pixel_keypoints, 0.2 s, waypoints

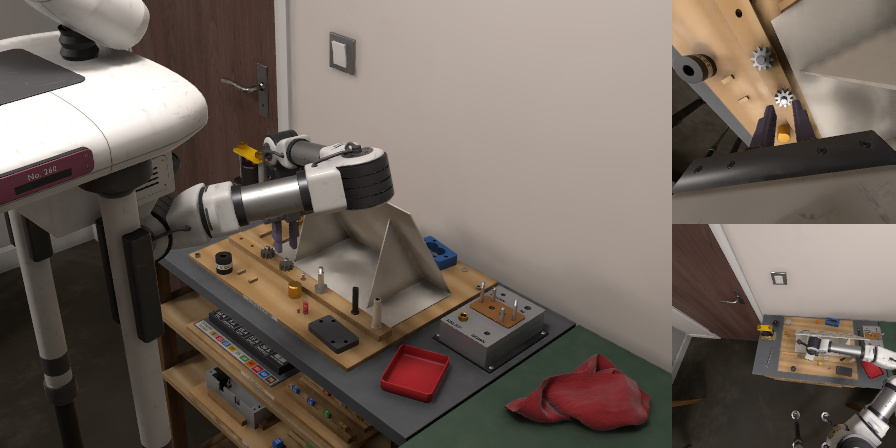R -106 43 1801, -1 87 50, 88 -23 41, 24. Base. Camera 1018, 0 -87 -50

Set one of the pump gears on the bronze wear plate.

R448459502440537501458530502 B500500500
